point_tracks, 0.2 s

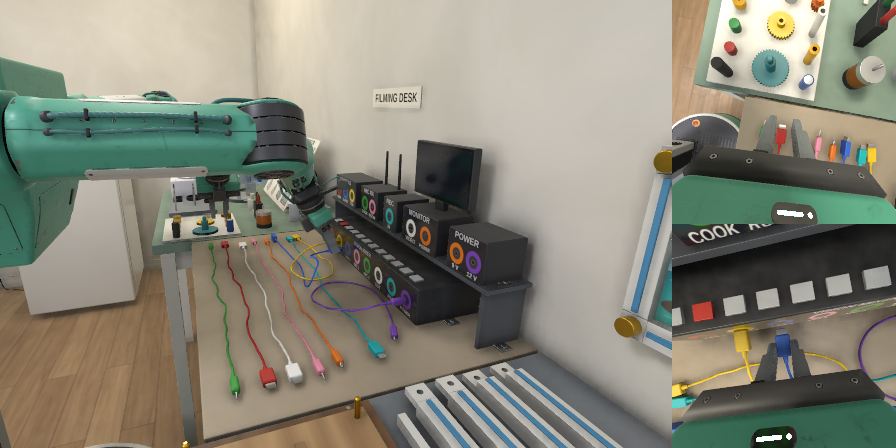R -8 60 1016, 39 82 41, 35 28 -90, 20. L -338 -32 1139, -15 75 65, 93 -11 34, 23. Camera 400, 1 -96 -29
0: (312.7, 207.1, 0.967)
1: (329.5, 243.6, 1.034)
2: (334.8, 248.7, 0.999)
10: (216.6, 178.0, 1.061)
11: (226.0, 211.3, 1.146)
12: (210.7, 212.8, 1.132)

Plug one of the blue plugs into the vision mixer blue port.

0: (314.5, 207.1, 0.968)
1: (332.4, 244.8, 1.026)
2: (335.1, 247.4, 1.008)
10: (216.6, 178.1, 1.061)
11: (226.0, 211.3, 1.146)
12: (210.7, 212.8, 1.132)
